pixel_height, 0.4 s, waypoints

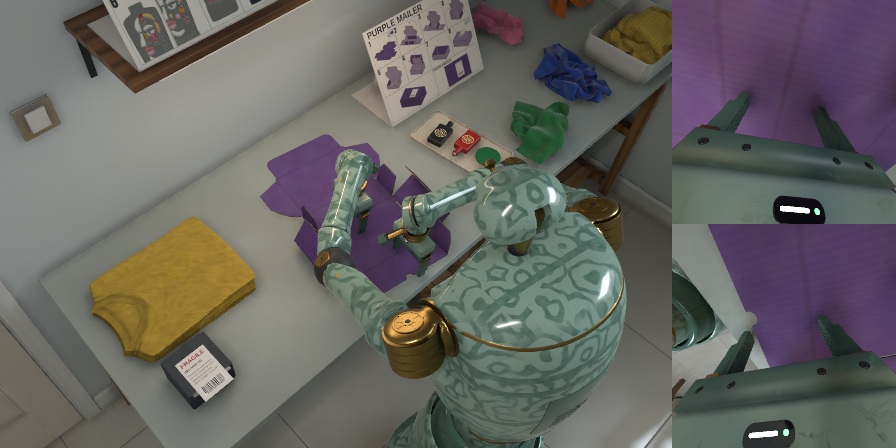R 192 1405 940, -2 100 4, -56 -4 83, 90. L 44 1407 1078, -1 100 2, 56 2 -83, 90. Base. Camera 1422, 0 80 60, 100 0 0

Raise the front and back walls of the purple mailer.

R404255013500500500500 L350218004501500501500 B500500500
